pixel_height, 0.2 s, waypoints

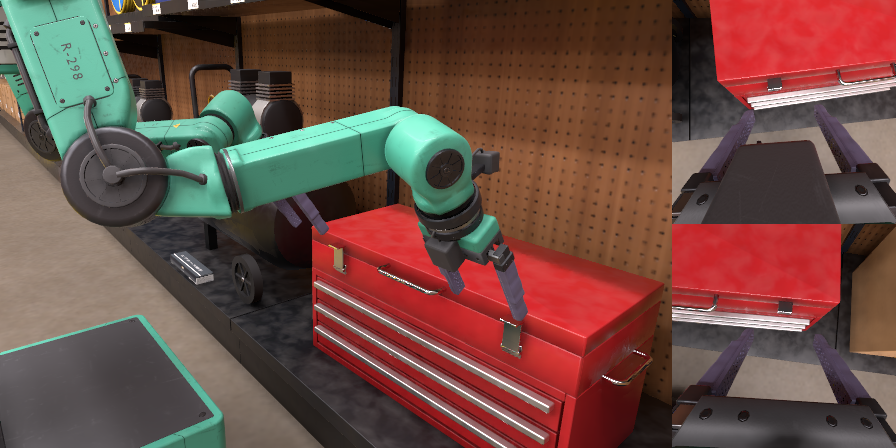R 187 293 593, 42 84 35, 64 0 -77, 80. L -50 292 875, 51 83 23, 57 -13 -81, 80. Camera 613, 0 32 95, 100 0 0

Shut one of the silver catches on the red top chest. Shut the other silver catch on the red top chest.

done
